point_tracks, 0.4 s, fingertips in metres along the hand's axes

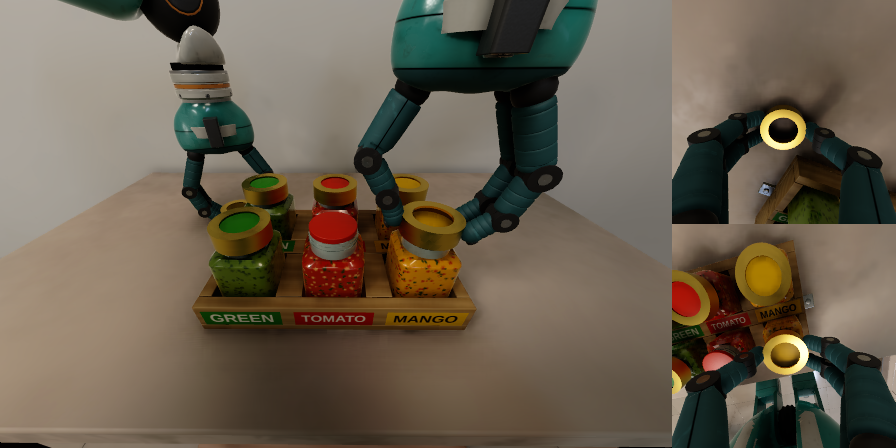R 77 -8 182, 1 82 57, 98 10 -16, 40, tips 0 -28 145, 12 28 146, -12 29 146. L -154 -28 352, 0 82 57, 93 -21 31, 40, tips 0 29 145, 12 -28 146, -12 -28 146. Base. Head 0 35. Camera 195, 0 -82 -57
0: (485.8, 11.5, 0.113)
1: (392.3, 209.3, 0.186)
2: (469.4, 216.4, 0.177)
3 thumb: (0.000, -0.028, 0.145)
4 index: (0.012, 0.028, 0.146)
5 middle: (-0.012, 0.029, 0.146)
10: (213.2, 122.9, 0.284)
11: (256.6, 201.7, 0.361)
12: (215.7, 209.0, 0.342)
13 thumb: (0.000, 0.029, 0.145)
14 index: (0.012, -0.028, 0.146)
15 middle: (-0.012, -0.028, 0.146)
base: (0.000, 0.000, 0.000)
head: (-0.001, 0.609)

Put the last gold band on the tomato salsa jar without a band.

0: (484.4, 16.6, 0.114)
1: (401.2, 210.5, 0.188)
2: (459.3, 219.3, 0.177)
3 thumb: (0.000, 0.004, 0.132)
4 index: (0.012, 0.001, 0.136)
5 middle: (-0.012, 0.001, 0.136)
10: (213.3, 122.6, 0.284)
11: (251.5, 202.3, 0.359)
12: (221.3, 207.7, 0.345)
13 thumb: (0.000, -0.005, 0.130)
14 index: (0.012, -0.001, 0.137)
15 middle: (-0.012, -0.001, 0.137)
